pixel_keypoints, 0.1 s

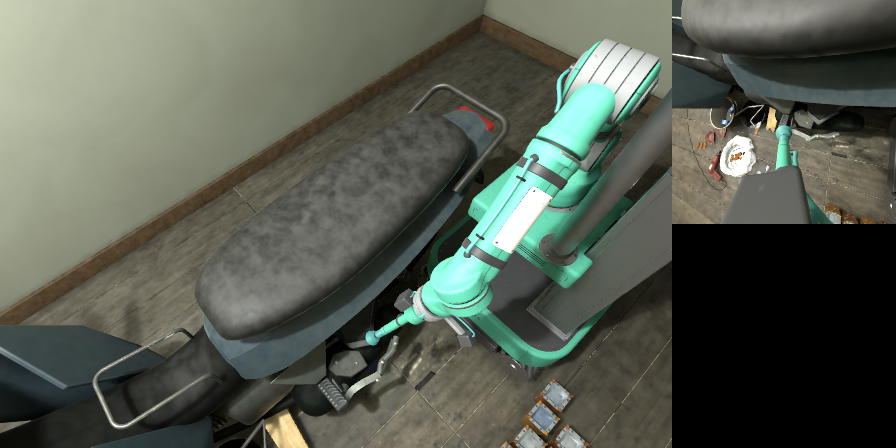R 82 260 897, -43 51 75, 49 -57 66, 40. Camera 1538, -6 -54 -84

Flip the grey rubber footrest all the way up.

R562666544529706535538676536
